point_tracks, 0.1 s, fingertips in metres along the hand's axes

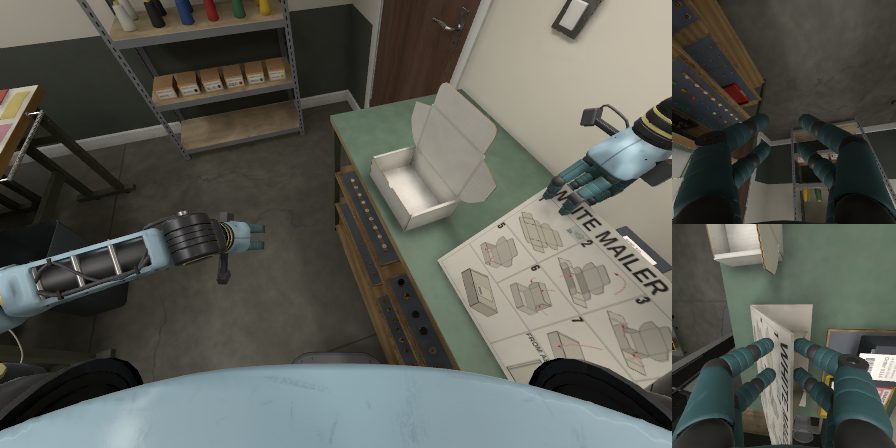R 412 -43 443, -13 56 82, 94 -19 28, 19, tips 19 -18 130, 19 17 129, -19 17 129, -19 -17 129. L -217 29 601, 2 3 100, -100 -3 2, 30, tips 18 23 131, 19 -23 131, -19 -23 131, -19 23 131. Base. Head 0 58. Camera 1456, 0 -53 -85
0: (641.9, 143.8, 0.345)
1: (557.4, 200.5, 0.438)
2: (572.4, 197.0, 0.449)
3 thumb: (0.019, -0.018, 0.130)
4 index: (0.019, 0.017, 0.129)
5 middle: (-0.019, 0.017, 0.129)
6 ring: (-0.019, -0.017, 0.129)
10: (222.2, 236.4, 0.481)
11: (235.5, 234.8, 0.602)
12: (255.9, 235.4, 0.601)
13 thumb: (0.018, 0.023, 0.131)
14 index: (0.019, -0.023, 0.131)
15 middle: (-0.019, -0.023, 0.131)
16 ring: (-0.019, 0.023, 0.131)
base: (0.000, 0.000, 0.000)
head: (0.001, 1.013)

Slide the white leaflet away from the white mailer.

0: (641.9, 144.2, 0.345)
1: (557.4, 200.6, 0.438)
2: (572.1, 197.2, 0.449)
3 thumb: (0.019, -0.016, 0.131)
4 index: (0.019, 0.017, 0.131)
5 middle: (-0.019, 0.017, 0.131)
6 ring: (-0.019, -0.016, 0.131)
10: (222.2, 236.5, 0.481)
11: (235.5, 234.8, 0.602)
12: (255.9, 235.5, 0.601)
14 index: (0.019, -0.023, 0.130)
head: (0.002, 1.013)
